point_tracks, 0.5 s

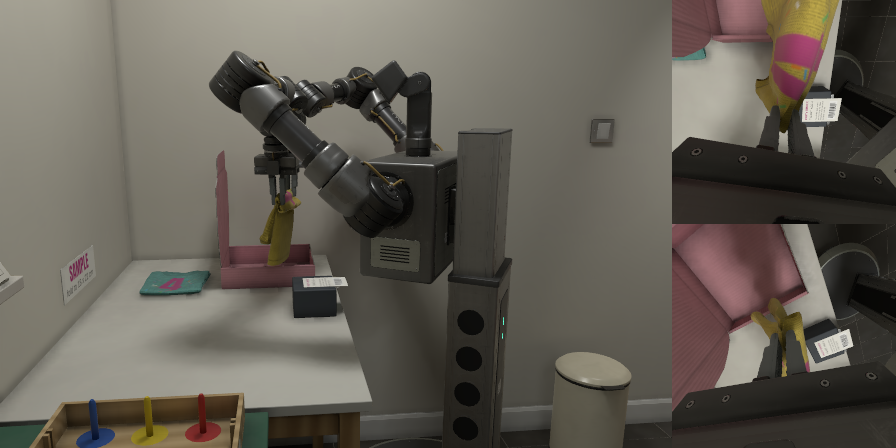R -132 -92 1639, -1 99 14, 99 3 -14, 7. L -154 -64 1504, 1 96 28, 99 3 -14, 12. Base. Camera 534, 0 -98 -21
0: (289.8, 149.9, 1.623)
1: (285.2, 191.3, 1.641)
2: (294.3, 191.5, 1.638)
10: (275.5, 154.5, 1.470)
11: (283.3, 199.2, 1.501)
12: (271.8, 199.0, 1.506)
base: (0.000, 0.000, 0.000)

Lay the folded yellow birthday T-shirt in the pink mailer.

0: (289.8, 149.8, 1.623)
1: (285.7, 191.3, 1.641)
2: (293.9, 191.5, 1.638)
10: (275.5, 154.4, 1.470)
11: (282.5, 199.2, 1.502)
12: (272.5, 199.0, 1.506)
base: (0.000, 0.000, 0.001)
